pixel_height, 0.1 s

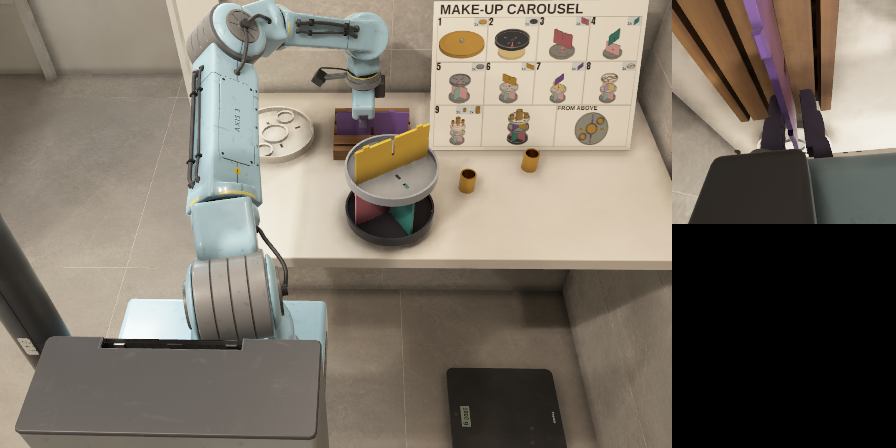R 34 922 1119, 1 100 0, -3 0 -100, 15. Camera 996, -2 75 66, 100 3 0

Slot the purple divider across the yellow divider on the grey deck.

R363115075500500500500
